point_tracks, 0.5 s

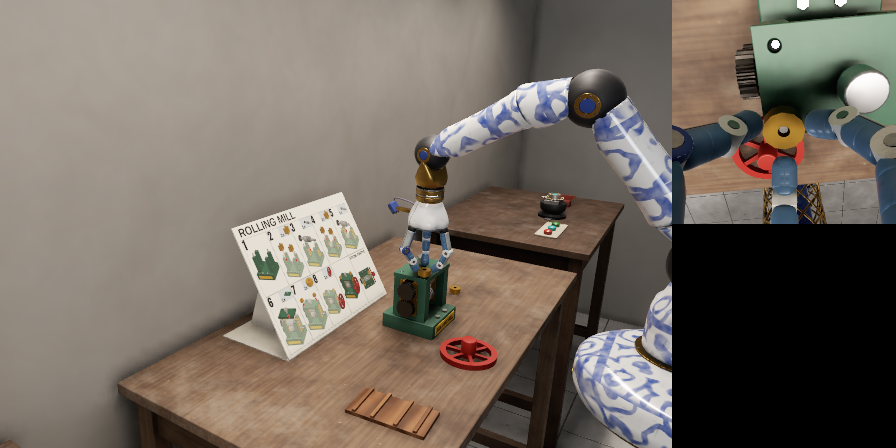R 199 89 1216, 0 94 33, 93 -12 35, 31, tips 0 -24 146, 22 12 147, -18 11 145. Base. Camera 1402, 1 -96 -28
0: (427.7, 211.7, 1.177)
1: (414.4, 264.7, 1.207)
2: (434.5, 261.4, 1.225)
3: (0.000, -0.024, 0.146)
4: (0.022, 0.012, 0.147)
5: (-0.018, 0.011, 0.145)
base: (0.000, 0.000, 0.000)

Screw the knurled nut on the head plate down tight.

0: (426.9, 211.2, 1.179)
1: (425.2, 267.3, 1.193)
2: (422.6, 257.7, 1.244)
3: (0.000, -0.025, 0.146)
5: (-0.021, 0.013, 0.146)
